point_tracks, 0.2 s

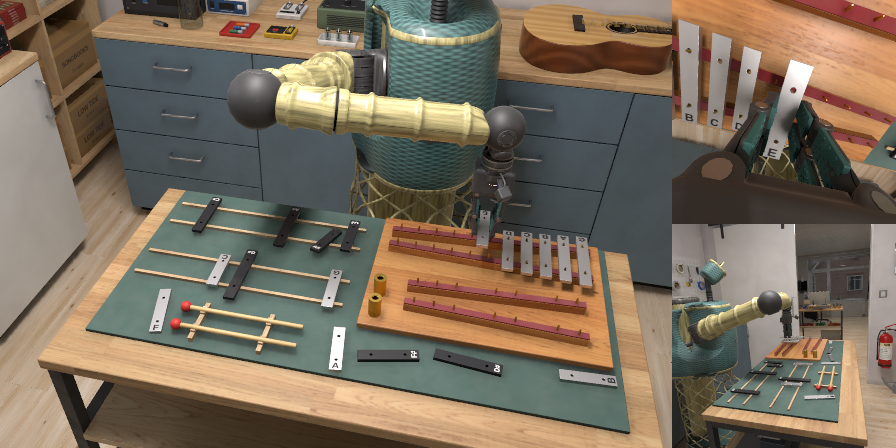R 320 -2 1401, -2 79 61, -97 -15 17, 23. Base. Camera 977, 1 -79 -61
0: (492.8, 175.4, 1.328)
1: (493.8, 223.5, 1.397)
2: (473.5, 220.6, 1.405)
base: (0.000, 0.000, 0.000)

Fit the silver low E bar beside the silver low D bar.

0: (500.9, 184.5, 1.343)
1: (499.9, 231.4, 1.413)
2: (484.2, 229.2, 1.419)
